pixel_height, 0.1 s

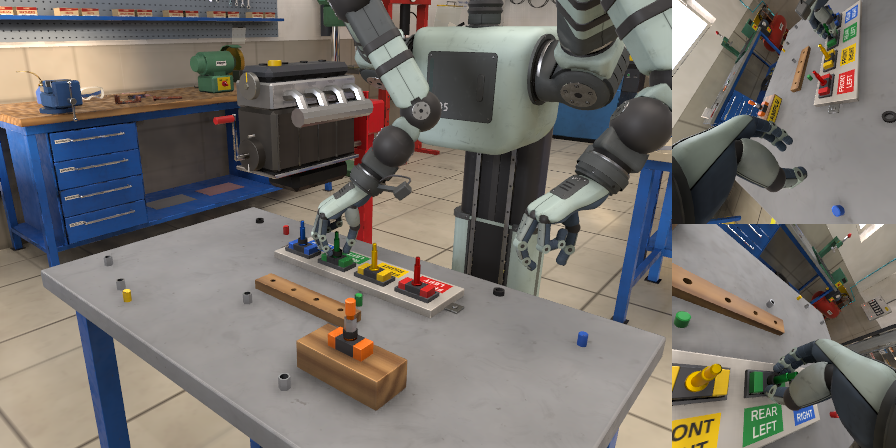R 2 365 892, 0 100 2, -99 0 -13, 18, tips 12 25 104, 19 55 105, 6 55 105, -9 36 47. L 279 292 675, 0 100 0, 99 0 17, 34, tips 13 -16 104, 20 -62 105, 5 -63 105, -9 -34 55. Base. Camera 411, 0 34 94, 100 0 0

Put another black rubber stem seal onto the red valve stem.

R337241058500500500503t500498500i500502500m500502500r500499503 L533259105500519500501t500501500i500500500m500500500r501501500 B500500500
